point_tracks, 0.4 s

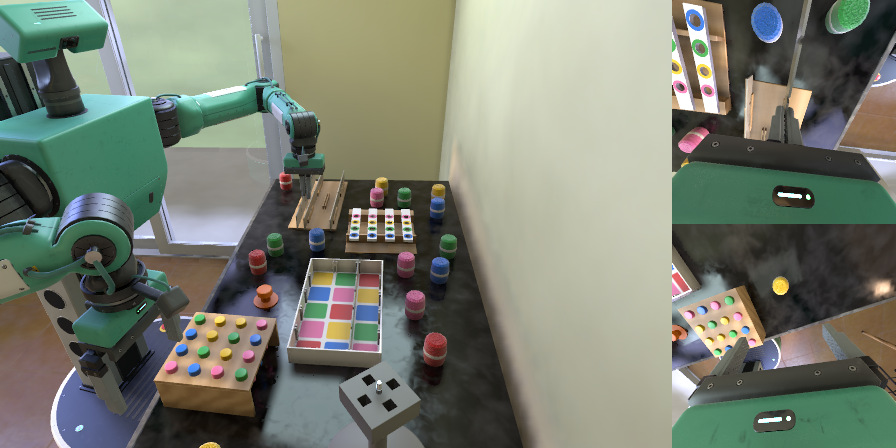R -252 189 566, 3 86 51, -28 50 -82, 110. L -87 -88 1254, 2 86 51, -99 -4 12, 2. Base. Camera 684, -4 -86 -51
0: (120.3, 294.9, 0.505)
1: (175.1, 329.7, 0.620)
2: (112.3, 405.7, 0.513)
10: (303.0, 154.9, 1.193)
11: (301.9, 193.0, 1.256)
12: (309.2, 193.3, 1.253)
base: (0.000, 0.000, 0.000)

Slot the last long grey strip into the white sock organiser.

0: (120.3, 295.0, 0.505)
1: (175.1, 329.7, 0.620)
2: (112.4, 405.8, 0.513)
10: (306.8, 168.7, 1.107)
11: (305.8, 208.9, 1.169)
12: (312.9, 209.2, 1.167)
